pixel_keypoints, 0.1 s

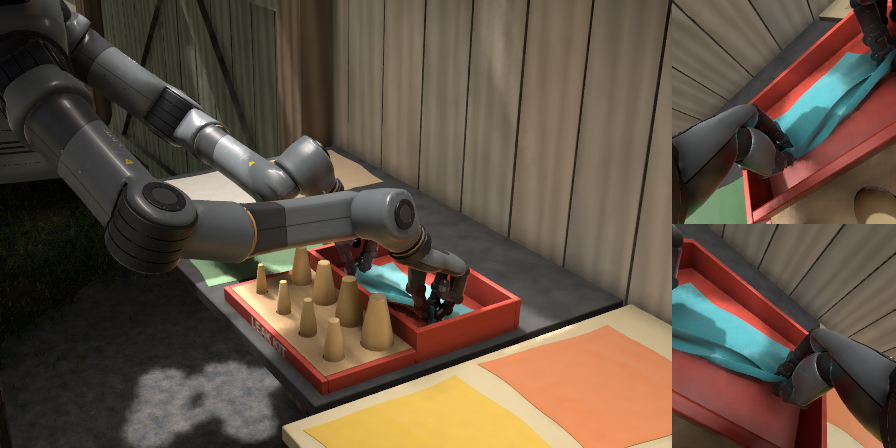R 154 135 1408, 1 91 41, 87 -21 45, 0, tips 17 31 123, 23 46 124, 6 47 123, -14 43 56. L 32 75 1550, -9 92 37, -85 12 -50, 0, tips 17 -41 122, 24 -56 125, 6 -54 125, -14 -43 56. Base. Camera 722, 0 -92 -40

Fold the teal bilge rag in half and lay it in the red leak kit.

R599523500590630499603623501t500499499i501513501m500514501r500499505 L524467500t501486494i499509496m500509496r500500500 B500500500
